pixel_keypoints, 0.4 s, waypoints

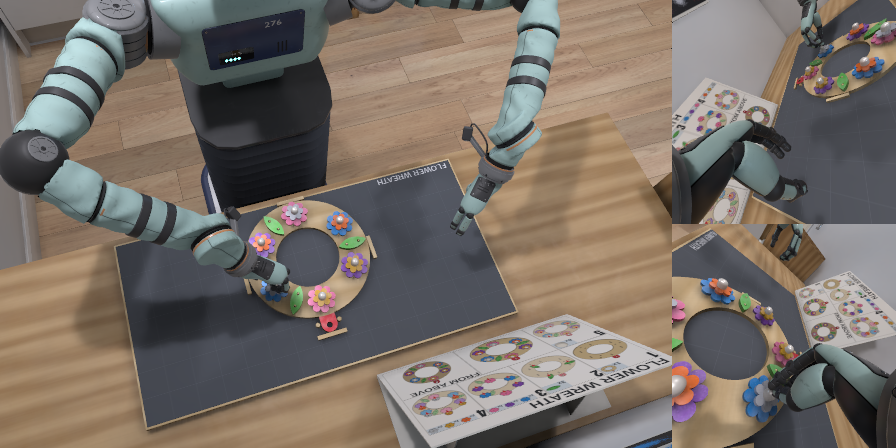R -121 115 1106, -5 41 91, 95 29 -8, 0, tips 12 37 102, 21 39 104, 3 41 104. L 253 -15 1128, -4 41 91, 46 -80 39, 40, tips 12 -13 105, 20 -66 105, 5 -66 105. Base. Camera 1128, 5 -41 -91

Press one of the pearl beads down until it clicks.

R437555491436585492446589492t502512495i498496498m500497498 L642447500631472500620507500t500500500i500500500m500500500 B500500500
